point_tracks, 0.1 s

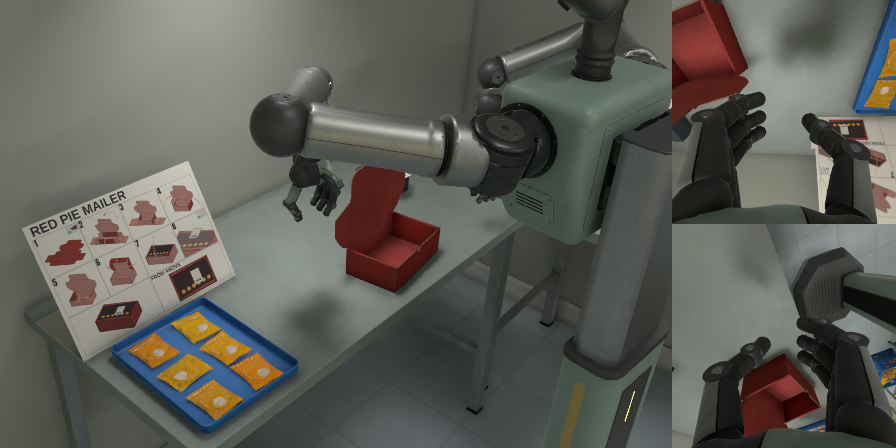R 377 -81 1906, -1 93 38, 50 33 -80, 30, tips 0 -25 145, 23 23 147, 0 23 146, -23 23 147. L -58 -32 1607, -3 76 65, -78 39 -49, 42, tips 0 30 145, 23 -29 146, 0 -29 146, -23 -29 146. Base. Camera 1051, 2 -85 -52
0: (483.5, 147.6, 1.861)
1: (473.3, 189.3, 1.926)
2: (486.0, 195.0, 1.886)
3: (0.000, -0.025, 0.145)
4: (0.023, 0.023, 0.147)
5: (0.000, 0.023, 0.146)
6: (-0.023, 0.023, 0.147)
10: (309.1, 164.3, 1.529)
11: (297.3, 214.0, 1.592)
12: (319.6, 203.4, 1.622)
13: (0.000, 0.030, 0.145)
14: (0.023, -0.029, 0.146)
15: (0.000, -0.029, 0.146)
16: (-0.023, -0.029, 0.146)
base: (0.000, 0.000, 0.000)

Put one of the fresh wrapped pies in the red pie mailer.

0: (483.1, 147.6, 1.861)
1: (472.9, 189.3, 1.926)
2: (485.6, 195.0, 1.886)
3: (0.000, -0.026, 0.145)
5: (0.000, 0.023, 0.147)
6: (-0.023, 0.022, 0.146)
10: (308.6, 164.4, 1.530)
11: (296.7, 214.1, 1.592)
12: (319.1, 203.5, 1.623)
13: (0.000, 0.031, 0.145)
15: (0.000, -0.029, 0.147)
base: (0.028, 0.036, -0.070)
